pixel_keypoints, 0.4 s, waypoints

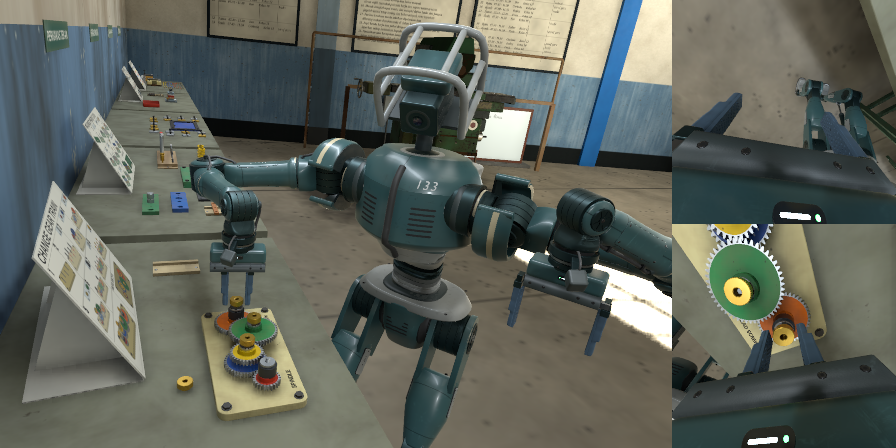R -212 159 1024, -10 93 34, -98 -3 -21, 35. L 350 177 784, -9 93 35, -83 -27 50, 110. Base. Camera 607, 10 -93 -34

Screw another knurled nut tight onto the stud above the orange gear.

R402532501408602517392617483 L731561500 B500500500
